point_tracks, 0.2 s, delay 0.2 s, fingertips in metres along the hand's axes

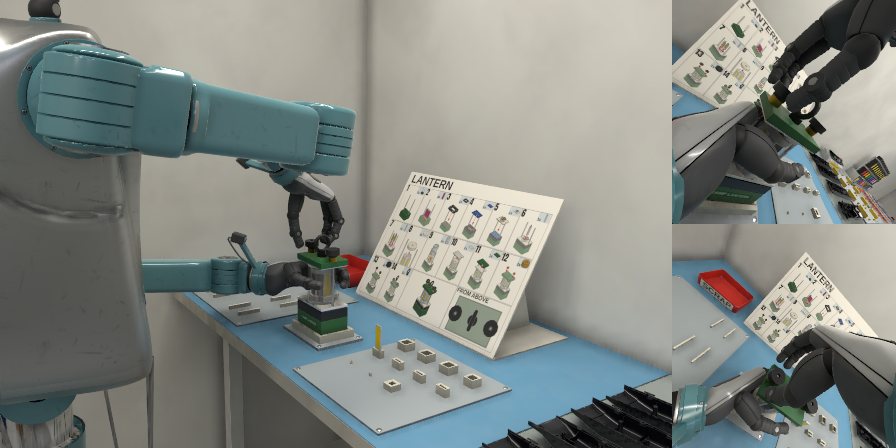R -43 28 1219, -1 98 21, 85 -11 52, 41, tips 15 19 124, 24 75 125, 7 75 125. L -10 104 1172, 60 17 -78, -80 12 -59, 41, tips 15 -18 125, 24 -76 126, 6 -72 125. Base. Camera 455, 1 -98 -21
0: (312.0, 174.0, 1.194)
1: (297.7, 240.0, 1.203)
2: (325.9, 236.1, 1.235)
3 thumb: (0.015, 0.019, 0.124)
4 index: (0.024, 0.075, 0.125)
5 middle: (0.007, 0.075, 0.125)
10: (292.7, 266.4, 1.266)
11: (315.6, 284.3, 1.154)
12: (343.0, 278.3, 1.190)
13 thumb: (0.015, -0.018, 0.125)
14 index: (0.024, -0.076, 0.126)
15 middle: (0.006, -0.072, 0.125)
base: (0.000, 0.000, 0.000)

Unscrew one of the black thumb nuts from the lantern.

0: (312.0, 175.4, 1.194)
1: (297.7, 241.4, 1.204)
2: (326.0, 237.5, 1.235)
10: (292.5, 266.4, 1.266)
11: (317.8, 283.8, 1.157)
12: (340.7, 278.8, 1.187)
13 thumb: (0.015, -0.025, 0.125)
14 index: (0.024, -0.077, 0.126)
15 middle: (0.007, -0.063, 0.125)
